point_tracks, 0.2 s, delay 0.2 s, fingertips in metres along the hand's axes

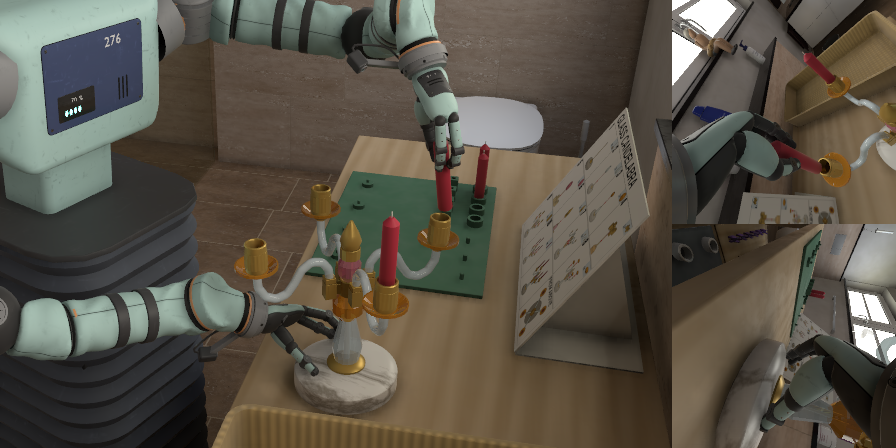R -18 189 1286, 73 68 1, 44 -49 75, 78, tips 3 -5 103, 13 87 105, 3 84 106. L 138 -87 1161, 13 86 49, -38 -42 83, 12, tips 13 -27 104, 21 -50 106, 5 -53 105. Base. Camera 818, 2 -88 -48
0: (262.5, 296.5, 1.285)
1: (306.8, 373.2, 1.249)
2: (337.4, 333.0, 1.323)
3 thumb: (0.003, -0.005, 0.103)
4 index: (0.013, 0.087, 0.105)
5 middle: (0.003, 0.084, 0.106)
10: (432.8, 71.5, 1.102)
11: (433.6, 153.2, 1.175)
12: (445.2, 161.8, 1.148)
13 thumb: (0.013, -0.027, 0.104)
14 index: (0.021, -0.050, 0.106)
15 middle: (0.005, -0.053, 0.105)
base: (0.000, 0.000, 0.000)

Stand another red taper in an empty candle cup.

0: (263.2, 300.4, 1.286)
1: (307.1, 376.8, 1.251)
2: (336.9, 338.4, 1.323)
3 thumb: (0.013, -0.003, 0.105)
4 index: (0.018, 0.083, 0.106)
10: (431.3, 78.3, 1.108)
11: (434.4, 161.6, 1.173)
12: (441.6, 166.8, 1.157)
13 thumb: (0.015, -0.042, 0.099)
14 index: (0.019, -0.043, 0.103)
15 middle: (0.005, -0.046, 0.103)
